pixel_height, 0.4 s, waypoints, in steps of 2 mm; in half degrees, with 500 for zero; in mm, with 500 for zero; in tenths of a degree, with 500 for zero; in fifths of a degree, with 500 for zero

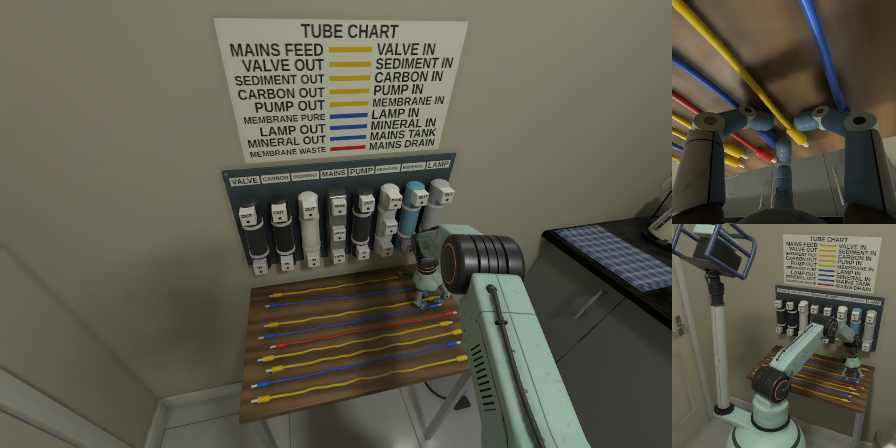R 328 744 558, 22 97 -11, 77 -10 63, 26, tips 0 -21 133, 18 11 132, -18 11 132. Base. Head -8 36. Camera 1547, 0 59 81, 100 0 0

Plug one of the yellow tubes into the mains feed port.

R427301400500500500501t500500499i500500501m500500500 B500500500 E500500
